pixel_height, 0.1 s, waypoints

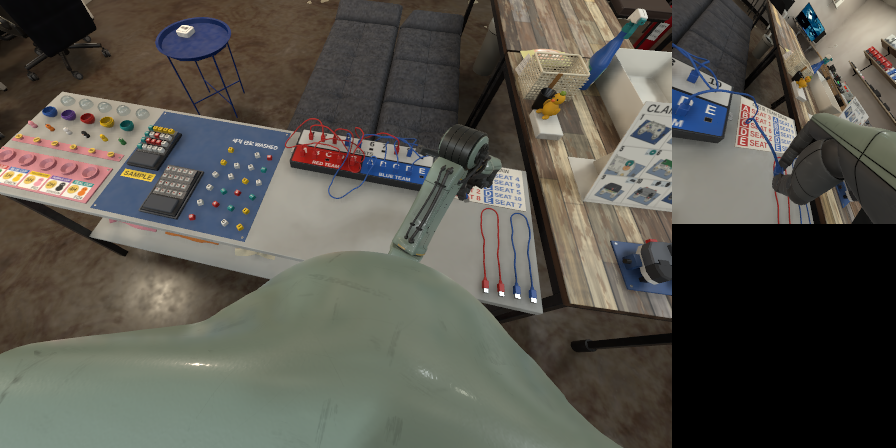R 357 616 426, 16 97 -18, 74 1 68, 0, tips 19 41 148, 22 67 151, 8 54 75, -13 52 68. Base. Camera 758, 0 88 47, 100 0 0

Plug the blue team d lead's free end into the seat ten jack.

R459174148525476513499t503518494i504480492m500500500r500499500 B500500500
